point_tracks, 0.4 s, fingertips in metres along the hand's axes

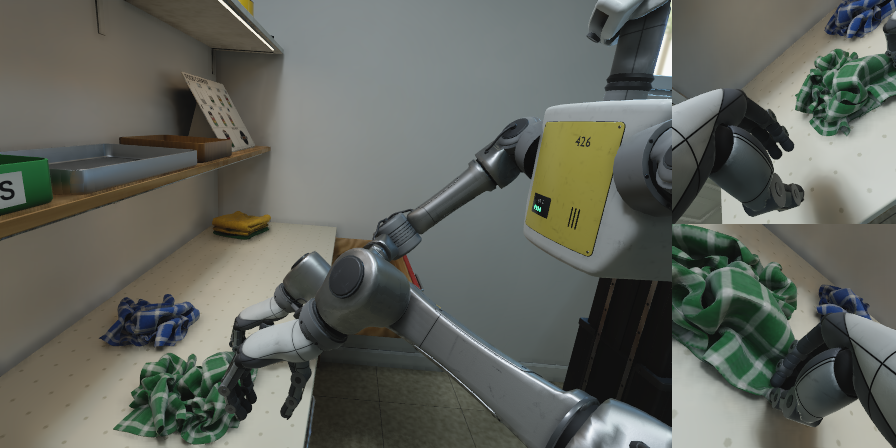R -179 289 794, -11 96 26, -99 -12 2, 1, tips 18 45 132, 24 60 134, 6 62 134, -11 59 132. L -94 248 517, -12 96 27, 98 16 -10, 38, tips 14 -24 135, 25 -77 136, 6 -78 136, -11 -78 131. Base. Camera 1313, 7 -96 -26
0: (254.1, 308.1, 0.763)
1: (255.9, 359.3, 0.794)
2: (246.4, 358.1, 0.794)
3 thumb: (0.018, 0.045, 0.132)
4 index: (0.024, 0.060, 0.134)
5 middle: (0.006, 0.062, 0.134)
6 ring: (-0.011, 0.059, 0.132)
10: (273.9, 325.3, 0.485)
11: (287.2, 405.7, 0.514)
12: (247.1, 397.2, 0.520)
13 thumb: (0.014, -0.024, 0.135)
14 index: (0.025, -0.077, 0.136)
15 middle: (0.006, -0.078, 0.136)
16 ring: (-0.011, -0.078, 0.131)
base: (0.000, 0.000, 0.000)

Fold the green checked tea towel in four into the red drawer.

0: (261.3, 303.2, 0.793)
1: (263.3, 352.8, 0.824)
2: (253.8, 351.6, 0.825)
3 thumb: (0.017, 0.043, 0.133)
5 middle: (0.006, 0.062, 0.135)
6 ring: (-0.011, 0.058, 0.132)
10: (273.7, 325.2, 0.485)
11: (287.2, 405.7, 0.514)
12: (246.9, 397.1, 0.520)
13 thumb: (0.014, -0.023, 0.135)
